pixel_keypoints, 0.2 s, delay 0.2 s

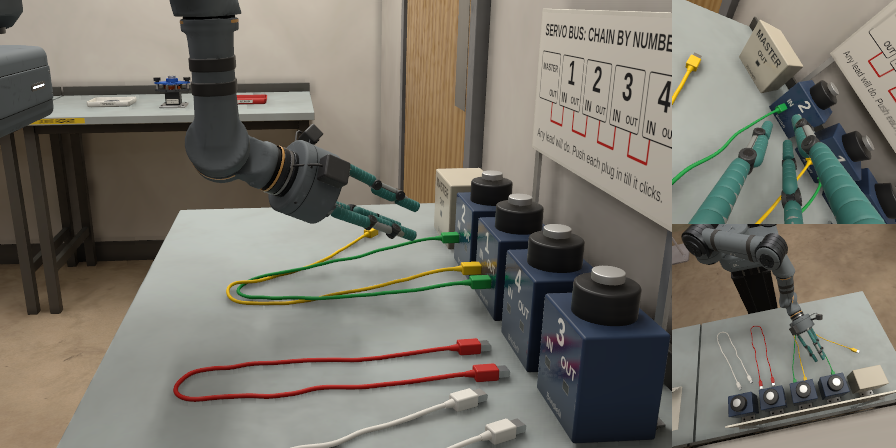R 97 -5 1012, 82 31 48, 40 -91 -10, 36. Base. Camera 1195, -1 -95 -31

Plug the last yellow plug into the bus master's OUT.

R484448542531505560543454566 B500500500
